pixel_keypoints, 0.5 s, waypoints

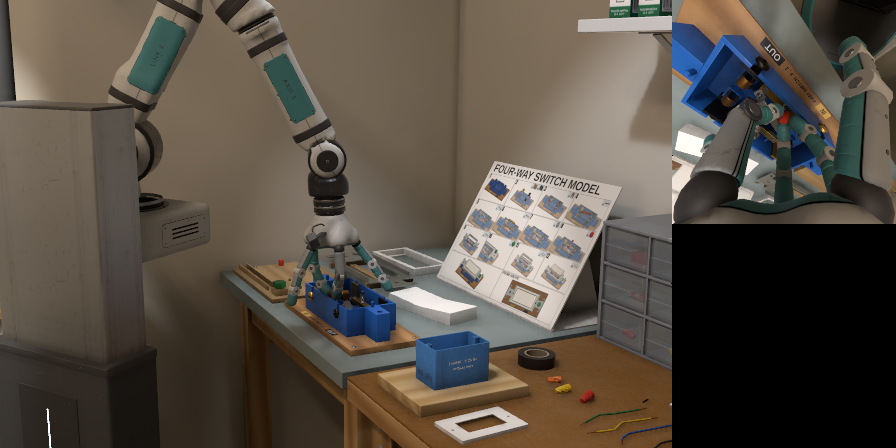R -4 125 1657, 5 98 19, -30 -17 94, 12, tips 0 -15 147, 90 -29 145, 8 11 147, -8 11 147, -97 -32 142. Base. Camera 521, -1 -98 -20

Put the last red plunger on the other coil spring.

R487478526493570524487563527t500497499i516495490m503503500r498504500l491497494 B500500500
